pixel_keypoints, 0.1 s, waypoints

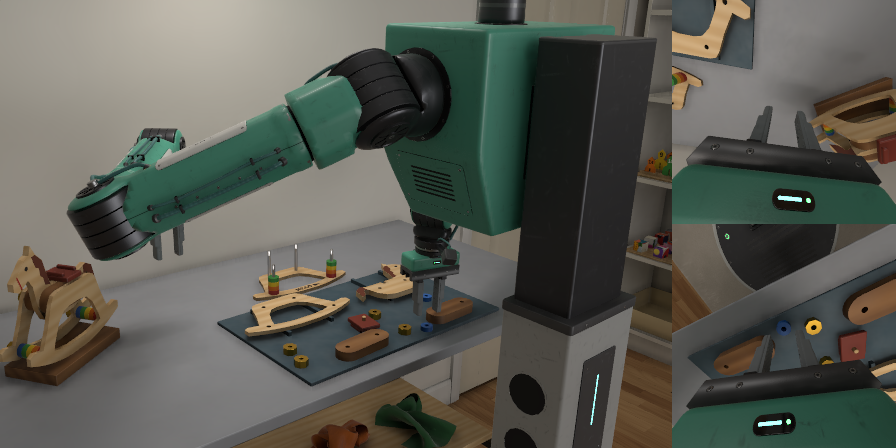R 187 170 1489, -2 95 31, -91 11 -40, 34. L -331 53 1436, -1 95 31, -77 19 -61, 34. Base. Camera 673, 2 -95 -31

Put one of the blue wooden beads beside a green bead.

R594541498602621498579627498 L329451500 B500500500
